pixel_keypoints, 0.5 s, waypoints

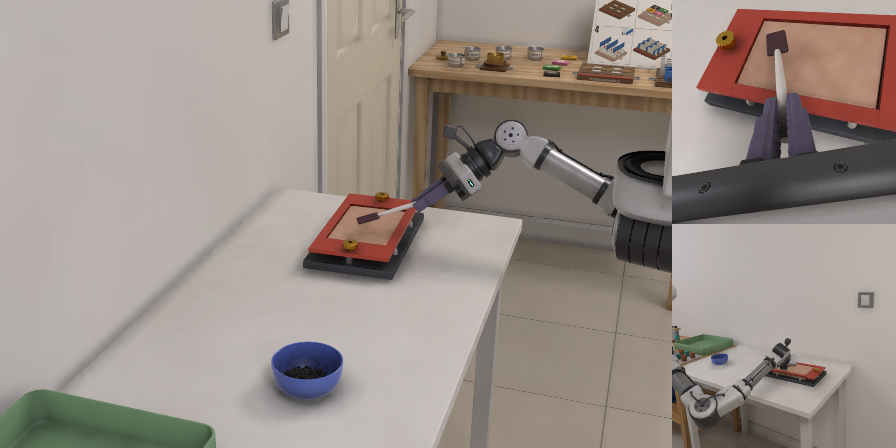R 167 -41 1878, -81 57 12, -15 -40 90, 8. Base. Camera 825, 0 -91 -41

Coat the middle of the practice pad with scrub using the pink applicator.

R631433510584487513581480509 B500500500
